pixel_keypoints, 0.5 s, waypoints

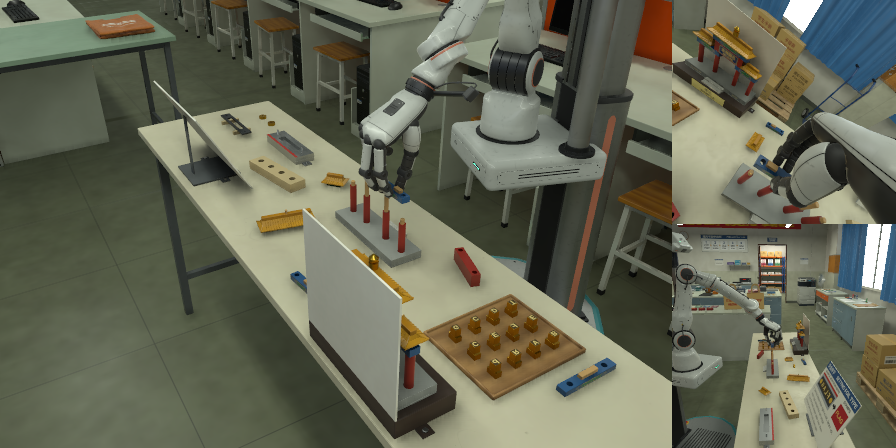R 118 -83 1316, 3 86 52, -87 28 -41, 15, tips 21 46 177, 34 82 178, 9 83 178, -14 60 79, -31 59 72. Base. Camera 781, -2 -86 -52

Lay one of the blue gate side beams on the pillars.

R555366503558442500551445505t502518495i498492497m499493497r500500500l501499500 B500500500
